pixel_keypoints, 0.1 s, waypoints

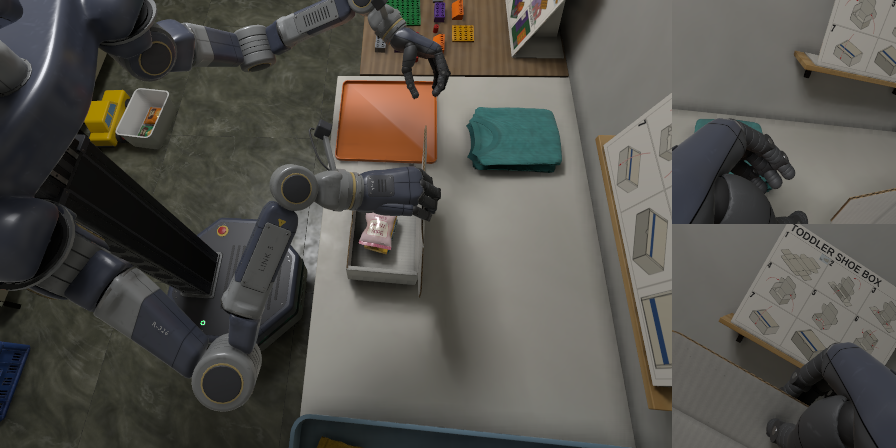R 151 -50 678, 61 19 77, 79 -17 -58, 0, tips 15 40 124, 20 54 125, 4 53 125, -13 52 122, -28 55 110. L 197 -291 851, 11 97 22, -99 8 14, 29, tips 15 -25 124, 21 -69 125, 4 -69 126, -12 -70 122, -27 -72 109. Base. Camera 901, -8 -39 -92

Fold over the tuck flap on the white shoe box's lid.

R532440547574464521582459518t501512496i500495498m501497498r501496498l501497499 L585213500576304501601298500t500500500i500500500m500499500r500499500l500500500 B501500500
